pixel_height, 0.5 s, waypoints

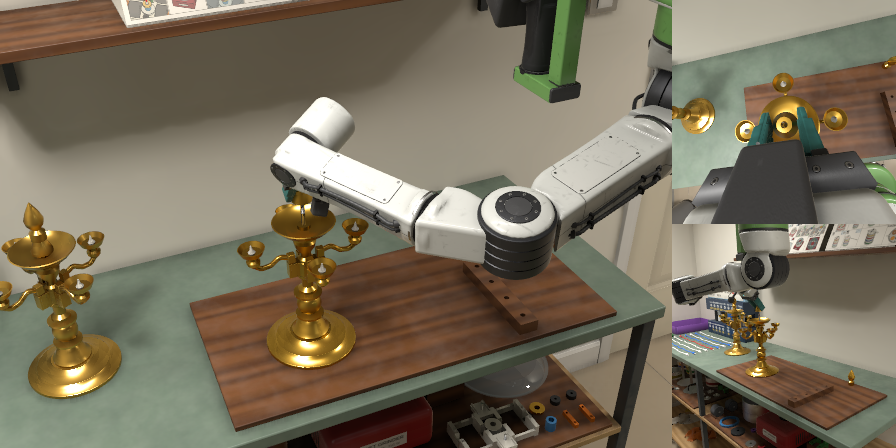R -85 681 1178, -22 79 58, 93 0 36, 37. Base. Camera 1035, -2 54 84, 100 4 0

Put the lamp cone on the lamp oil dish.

R300195341500500500463 B500500500
